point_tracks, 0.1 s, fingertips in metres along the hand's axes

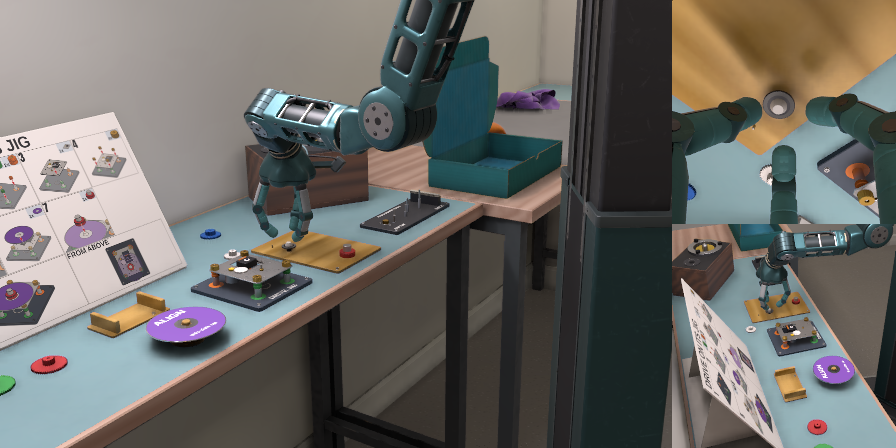R -87 8 1496, -1 93 38, -37 35 -86, 35, tips 0 -26 153, 23 13 153, -22 13 153. Base. Camera 543, -3 -95 -32
0: (286.5, 164.7, 1.451)
1: (293.3, 222.3, 1.520)
2: (280.5, 233.1, 1.473)
3 thumb: (0.000, -0.026, 0.153)
4 index: (0.023, 0.013, 0.153)
5 middle: (-0.022, 0.013, 0.153)
base: (0.000, 0.000, 0.000)

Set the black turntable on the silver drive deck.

0: (284.6, 164.8, 1.461)
1: (293.5, 223.3, 1.526)
2: (281.0, 233.5, 1.478)
5 middle: (-0.023, 0.013, 0.153)
